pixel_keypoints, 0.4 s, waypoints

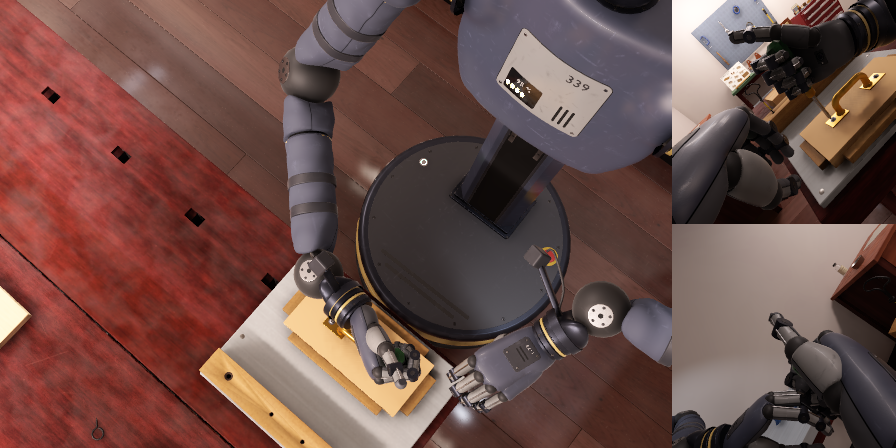R 139 186 1021, 97 13 -23, -21 90 -38, 0, tips 68 94 79, 21 38 71, 5 33 59, -12 32 52, -27 33 50. L 189 218 1105, -33 43 84, 80 -34 49, 20, tips 15 -29 125, 21 -64 125, 4 -64 125, -12 -65 122, -28 -67 110. Base. Camera 1197, 1 -27 -96

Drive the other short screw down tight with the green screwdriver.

R518728489590651511597669511t496502500i501501492m500505496r500502496l499502497 L671686500638713500618731500 B500500500
